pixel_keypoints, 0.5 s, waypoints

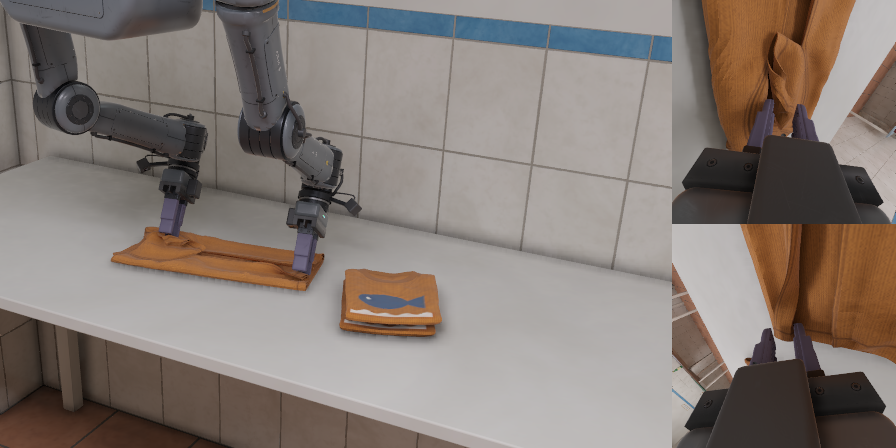R -68 85 1698, -17 96 -22, 18 25 95, 26. L -356 13 1818, -17 96 -22, -18 -25 -95, 26. Base. Camera 1552, 4 -93 -37

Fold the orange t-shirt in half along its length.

R477440491466527503471529503 L348392490336472501344475502 B500500500
